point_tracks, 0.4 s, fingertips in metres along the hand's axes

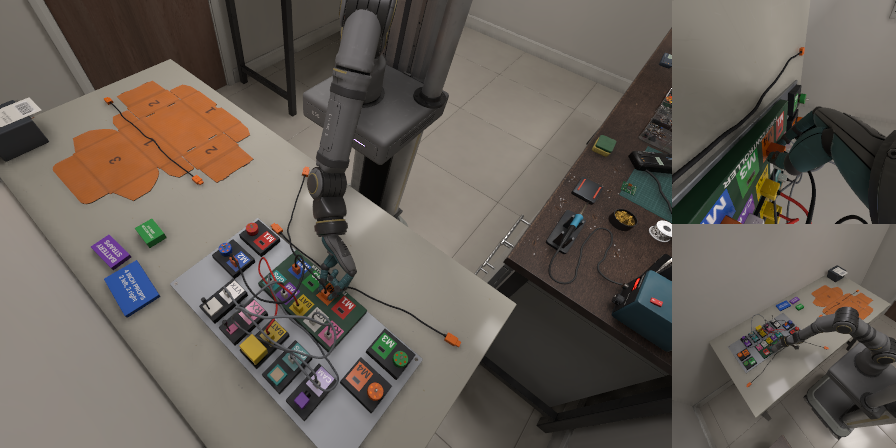R -18 136 709, -48 85 21, 79 52 -33, 3, tips 14 29 104, 13 52 106, 5 38 53. Base. Camera 696, 5 -57 -82
0: (354.9, 240.2, 0.684)
1: (321.3, 287.2, 0.713)
2: (330.4, 293.9, 0.705)
3 thumb: (0.014, 0.029, 0.104)
4 index: (0.013, 0.052, 0.106)
5 middle: (0.005, 0.038, 0.053)
base: (0.000, 0.000, 0.000)

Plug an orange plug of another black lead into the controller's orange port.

0: (354.9, 240.5, 0.684)
1: (320.7, 286.8, 0.714)
2: (330.9, 294.4, 0.706)
3 thumb: (0.014, 0.027, 0.104)
4 index: (0.013, 0.054, 0.106)
